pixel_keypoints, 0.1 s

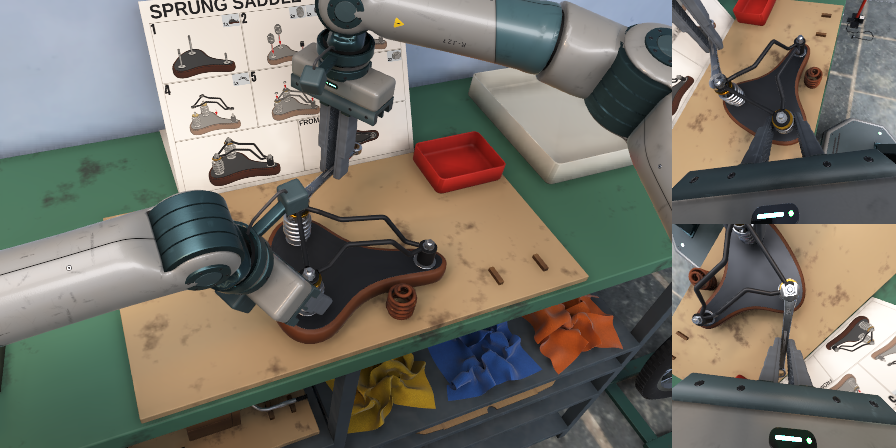R -2 -85 842, -7 66 75, -82 -47 33, 12. L -36 87 736, 33 28 90, 72 54 -44, 37. Base. Camera 676, 8 -68 -73

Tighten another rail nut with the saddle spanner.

R513322485509432484500421483 L430568505485611510458578503 B500500500
